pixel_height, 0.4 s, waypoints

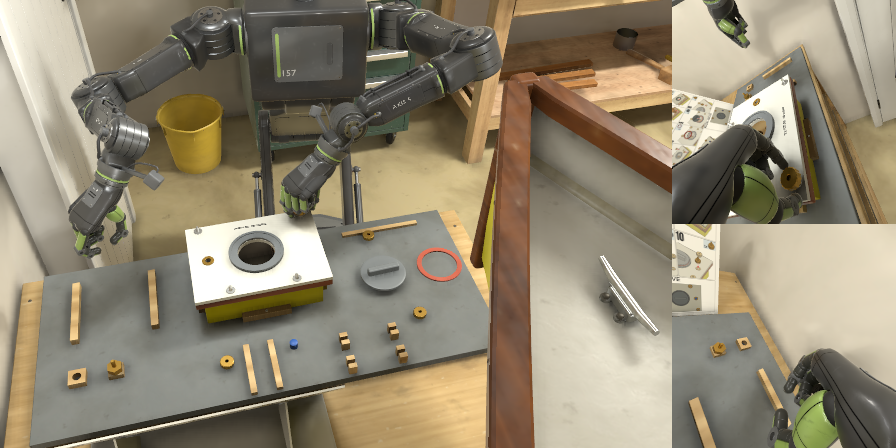R -426 906 851, 0 100 0, -69 0 -73, 10, tips 17 29 107, 17 65 108, 6 43 74, -10 40 66, -21 39 59. L -66 960 1023, 0 100 -1, 86 0 51, 18, tips 15 -23 124, 15 -70 125, 6 -43 74, -10 -41 65, -22 -40 58. Base. Camera 1095, 1 70 71, 100 -1 0

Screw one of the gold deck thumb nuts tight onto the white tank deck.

R106248189500500500501t500500500i501500500m500500500r500500500l500500500 L300208135500432500501t500500500i500499500m500500500r500501501l500501501 B500500500
